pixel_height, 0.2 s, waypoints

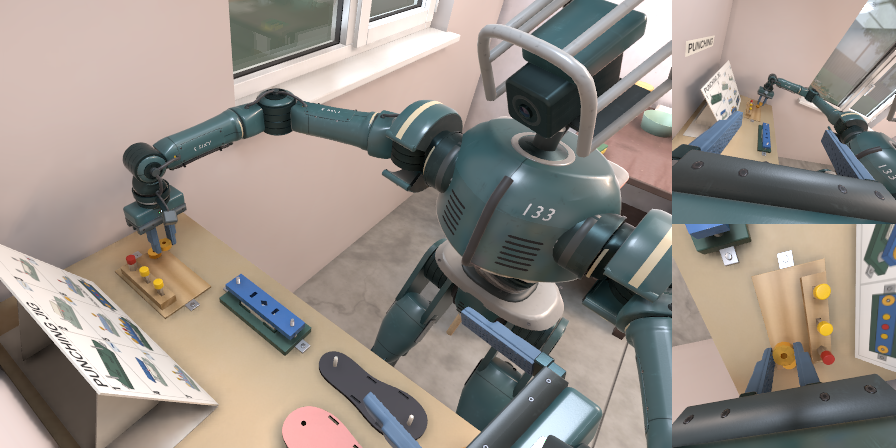R -315 692 689, 0 100 0, -62 0 -79, 27. L 113 338 208, -57 18 80, 76 -27 60, 110. Base. Camera 782, 6 66 75, 100 -9 0

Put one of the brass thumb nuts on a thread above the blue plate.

R170241102500471500473 L428363444 B500500500
